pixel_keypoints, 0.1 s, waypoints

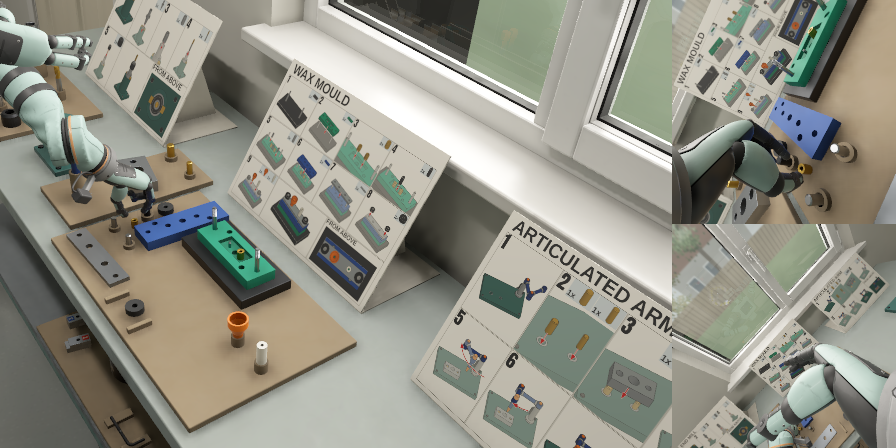R -332 -222 807, -10 -44 89, 88 38 29, 81, tips 13 -10 103, 18 89 104, 3 90 105. L -366 -25 1299, -18 67 72, -89 20 -41, 12, tips 13 -23 104, 13 -57 105, 5 -37 61. Camera 827, 9 -80 -59

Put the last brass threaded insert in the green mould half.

R174242500162174500250235500 L297409504289485502310479504t500501500i500500501m500500501
